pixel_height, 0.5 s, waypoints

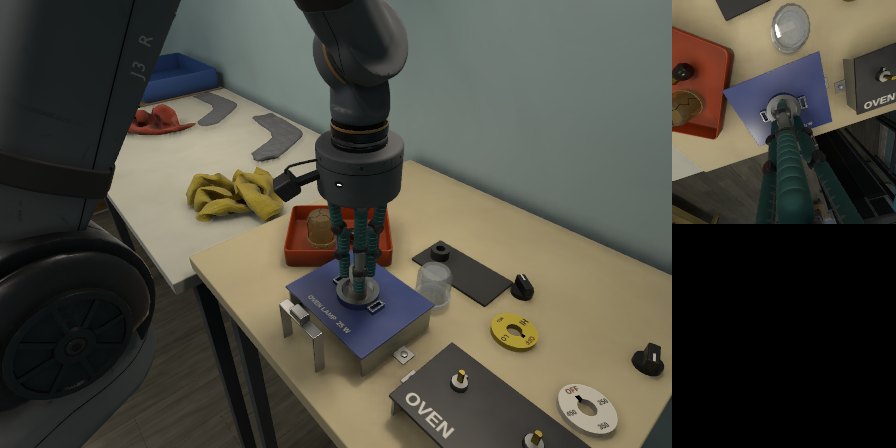R 23 385 428, 0 100 1, 88 0 -48, 25. Camera 474, -1 58 82, 100 2 0

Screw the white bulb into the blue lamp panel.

R357272089500478500494
